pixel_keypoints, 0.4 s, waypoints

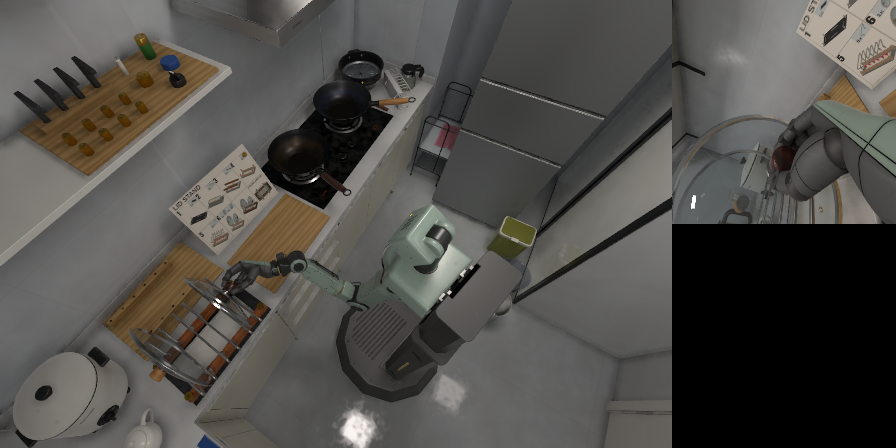R -386 231 1159, -58 63 -51, -81 -40 43, 26, tips 19 32 149, 31 76 150, 8 77 149, -14 52 68. Base. Camera 2106, -3 -50 -87

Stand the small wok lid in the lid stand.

R418560509398598512392592506t506535488i497482494m500484494r500500500
